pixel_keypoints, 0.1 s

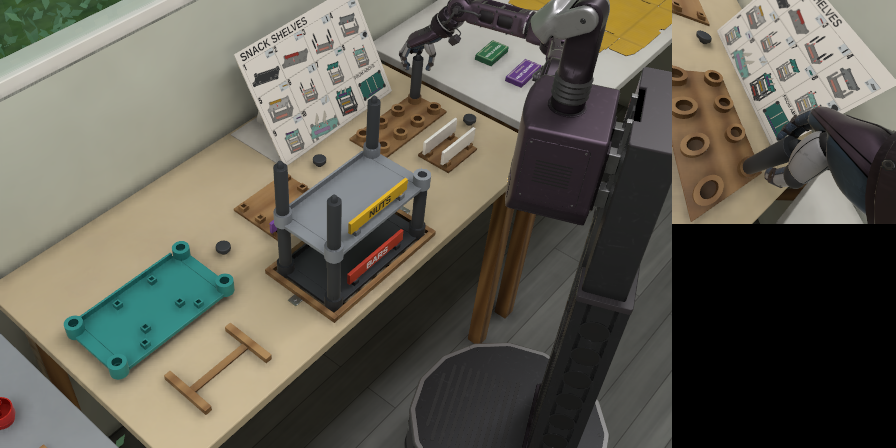R 211 -409 2210, 0 70 71, -98 -14 14, 40, tips 12 13 104, 20 66 105, 5 66 105, -8 34 55, -18 32 50. Base. Camera 1405, 1 -70 -71

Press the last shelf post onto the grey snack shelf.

R583203500590265500570261500t500501500i500499500m500499500r500500500l500500500
